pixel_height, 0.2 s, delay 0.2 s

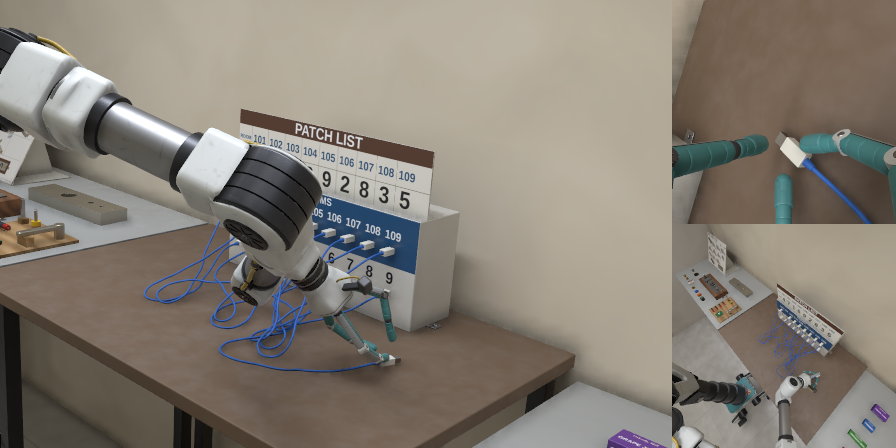R 122 611 1384, 61 71 35, -61 71 -35, 31, tips 0 -22 200, 19 11 199, -19 11 199. Base. Camera 646, 2 28 96, 100 -7 0

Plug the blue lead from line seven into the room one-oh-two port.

R385351023499501499501t500500500i500500500m501499500 B500500500
